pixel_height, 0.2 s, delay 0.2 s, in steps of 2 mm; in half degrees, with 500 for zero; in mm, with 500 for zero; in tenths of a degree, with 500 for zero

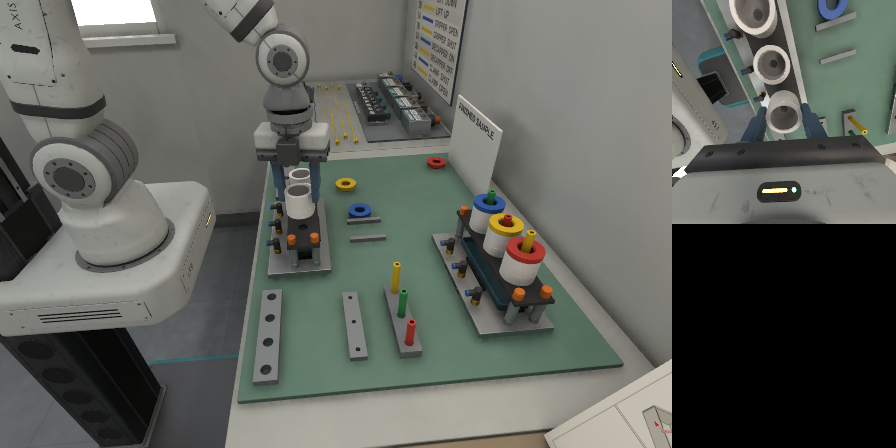R -75 330 537, 0 100 0, 99 0 -12, 47. Base. Camera 1302, -2 59 80, 100 3 0

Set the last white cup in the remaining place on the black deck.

R299201478500500500495 B500500500
